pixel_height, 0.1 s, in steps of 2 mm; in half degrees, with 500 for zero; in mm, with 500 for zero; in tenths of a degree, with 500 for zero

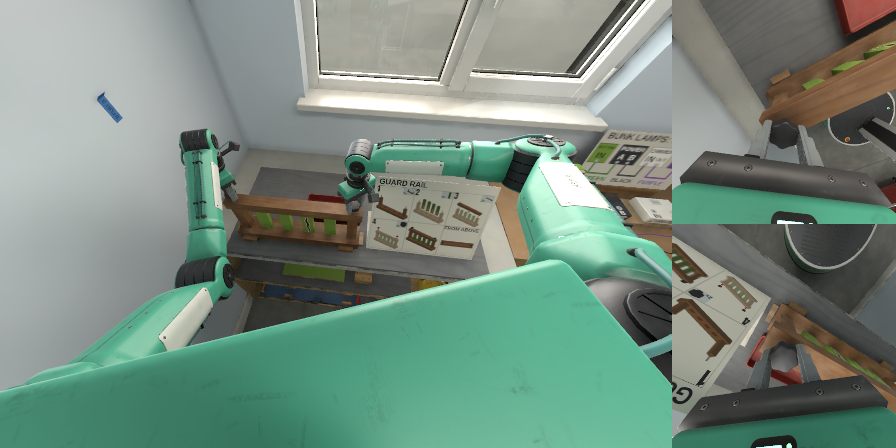R 63 604 465, 0 100 0, -82 0 -57, 35. L -370 602 518, 1 100 0, 71 -1 -70, 36. Base. Camera 1625, 0 84 55, 100 0 0

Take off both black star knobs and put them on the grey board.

R354204513500495499490 L229192514500495501490 B500500500
